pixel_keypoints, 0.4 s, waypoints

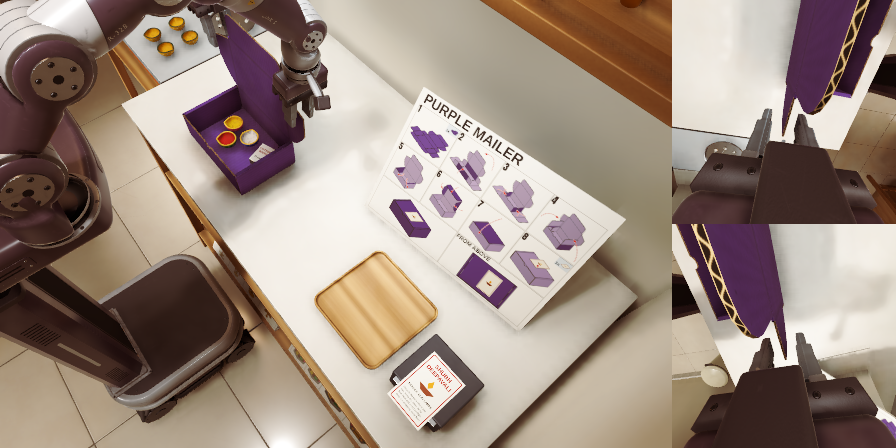R -76 -226 960, -10 43 90, 79 -52 33, 34. L -265 -434 1077, 7 59 81, -78 54 -32, 34. Base. Camera 917, -1 -49 -87

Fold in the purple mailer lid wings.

R462275501451345502472328501 L369147501375228502395214501 B500500500
